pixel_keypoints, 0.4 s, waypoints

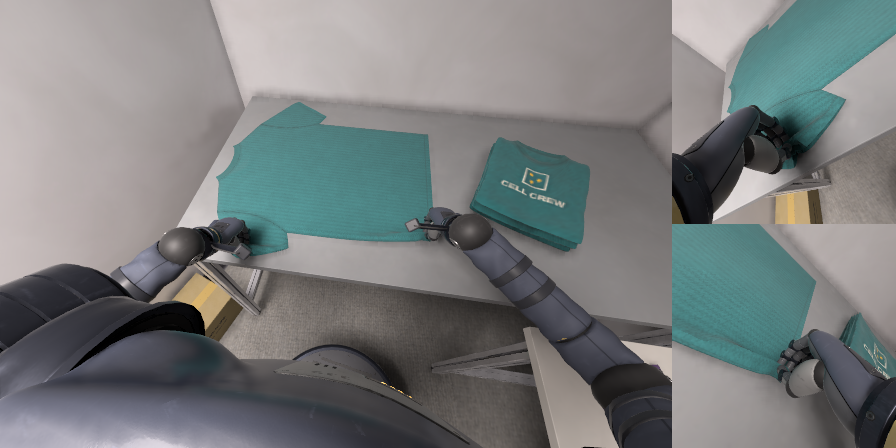R 255 32 702, 0 54 84, 15 -84 53, 0, tips 17 48 118, 21 60 123, 4 60 123, -12 62 122, -28 64 109. L -251 61 682, 0 53 85, -15 84 -53, 0, tips 16 -45 120, 20 -59 124, 4 -59 123, -12 -61 121, -28 -63 109. Base. Head 17 57. Camera 621, 0 -54 -84

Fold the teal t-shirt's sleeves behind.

R605477510591519508590510508t502518491i499483494m500492498r500494500l500494500 L392495509407536507409526507t502482491i500515495m500507498r500505500l500504500 B500500500 E499500
